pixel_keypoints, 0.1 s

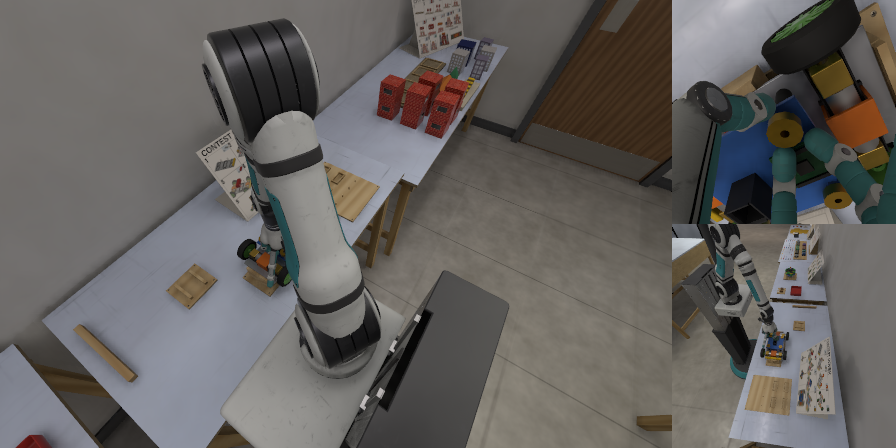R -162 85 889, 0 59 81, -86 -41 29, 31, tips 0 -23 147, 113 -37 129, 14 19 147, -13 19 146, -113 -37 129. Base. Camera 1735, 0 -59 -81

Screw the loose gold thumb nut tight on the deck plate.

R441506500453543502442535499t500505500i500500500m497495500r502496501l500500500 B500500500
